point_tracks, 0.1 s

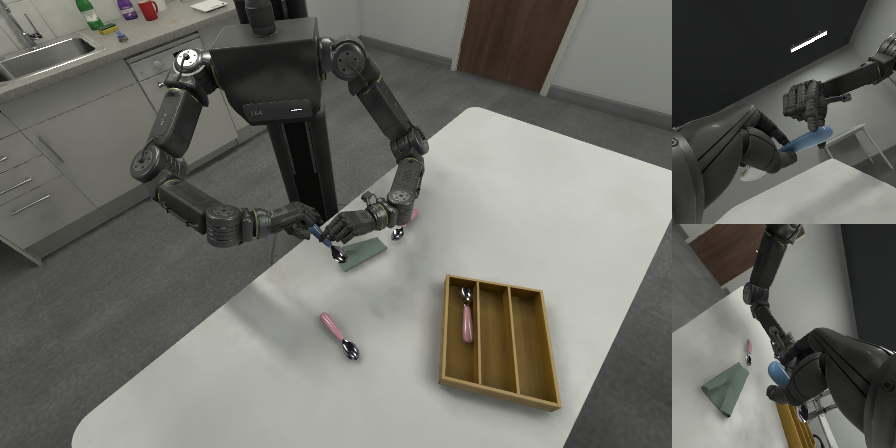R -55 10 732, 65 49 59, 64 -77 -6, 21, tips 12 17 104, 13 63 106, 5 37 61, -8 34 53, -18 34 47. L -25 35 711, -76 62 17, 41 25 88, 1, tips 13 -30 104, 13 -48 105, 5 -38 53, -8 -35 47, -18 -35 43. Camera 714, -10 -64 -76
0: (272.7, 200.4, 0.662)
1: (306.1, 234.0, 0.734)
2: (317.0, 220.8, 0.731)
3: (0.012, 0.017, 0.104)
4: (0.013, 0.063, 0.106)
5: (0.005, 0.037, 0.061)
6: (-0.008, 0.034, 0.053)
7: (-0.018, 0.034, 0.047)
10: (365.1, 205.1, 0.690)
11: (326.2, 239.2, 0.720)
12: (322.2, 237.3, 0.702)
13: (0.013, -0.030, 0.104)
14: (0.013, -0.048, 0.105)
15: (0.005, -0.038, 0.053)
16: (-0.008, -0.035, 0.047)
17: (-0.018, -0.035, 0.043)

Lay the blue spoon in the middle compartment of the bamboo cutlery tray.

0: (265.4, 195.2, 0.649)
1: (300.1, 229.9, 0.721)
2: (311.1, 216.5, 0.718)
3: (0.012, 0.016, 0.104)
5: (0.005, 0.037, 0.062)
6: (-0.008, 0.034, 0.055)
10: (365.0, 205.1, 0.690)
11: (326.1, 239.2, 0.720)
12: (322.3, 237.3, 0.702)
13: (0.014, -0.041, 0.100)
14: (0.015, -0.037, 0.101)
15: (0.005, -0.038, 0.052)
16: (-0.009, -0.035, 0.048)
